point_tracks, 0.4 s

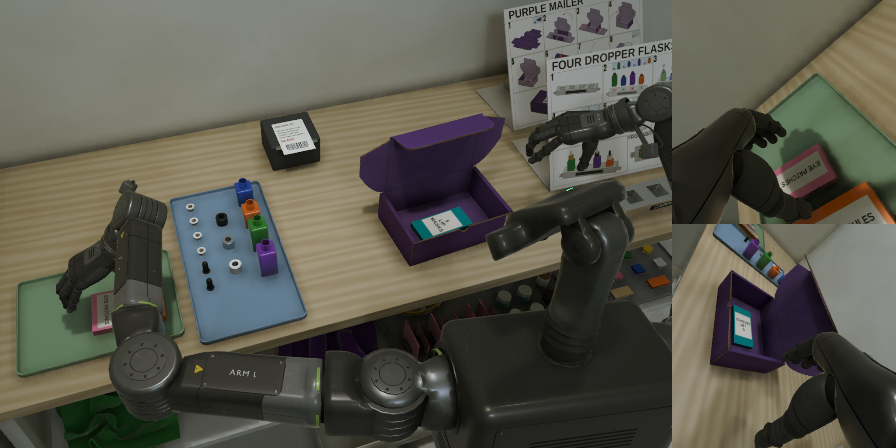R 454 -130 1310, -17 52 84, -98 -19 -8, 92, tips 15 -8 124, 21 97 127, 4 101 125, -12 101 121, -28 101 104. L -443 125 1195, -5 69 73, 96 -16 22, 83, tips 15 3 125, 21 -96 126, 4 -96 125, -13 -96 121, -28 -97 106. Base. Camera 1838, 2 -68 -73
0: (585.0, 122.1, 1.210)
1: (581.3, 165.3, 1.315)
2: (529.9, 154.5, 1.306)
3: (0.015, -0.008, 0.124)
4: (0.021, 0.097, 0.127)
5: (0.004, 0.101, 0.125)
6: (-0.012, 0.101, 0.121)
7: (-0.028, 0.101, 0.104)
10: (84.1, 247.5, 1.108)
11: (127.6, 284.6, 1.207)
12: (70.2, 294.6, 1.184)
13: (0.015, 0.003, 0.125)
14: (0.021, -0.096, 0.126)
15: (0.004, -0.096, 0.125)
16: (-0.013, -0.096, 0.121)
17: (-0.028, -0.097, 0.106)
base: (0.000, 0.000, 0.000)

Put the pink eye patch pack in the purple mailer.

0: (585.1, 122.2, 1.210)
1: (581.5, 165.5, 1.315)
2: (530.0, 154.6, 1.306)
4: (0.021, 0.102, 0.125)
10: (83.5, 252.9, 1.117)
11: (124.7, 289.7, 1.214)
12: (71.9, 298.9, 1.193)
13: (0.015, -0.001, 0.125)
14: (0.021, -0.092, 0.126)
15: (0.004, -0.090, 0.125)
16: (-0.013, -0.091, 0.121)
17: (-0.028, -0.093, 0.108)
